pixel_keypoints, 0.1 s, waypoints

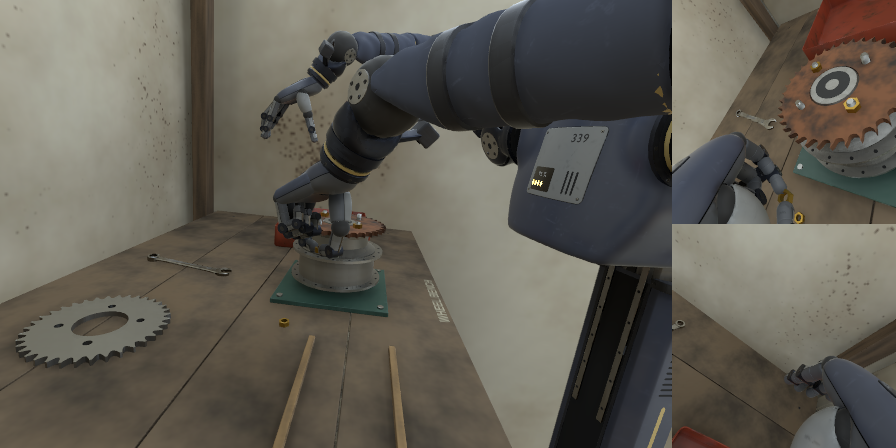R -109 -208 798, -8 97 23, -99 -11 8, 96, tips 15 -12 123, 21 106 124, 4 106 125, -13 107 122, -28 104 102. L -27 44 452, -8 97 24, 67 23 -70, 1, tips 18 -34 106, 19 -57 107, 7 -45 63, -10 -43 56, -22 -41 51. Base. Camera 246, 8 -97 -23

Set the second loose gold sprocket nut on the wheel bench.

R455285499477370500429363500 L476508510474641512467633505t500494497i501507496m500500500r500501500l501500500 B500500499
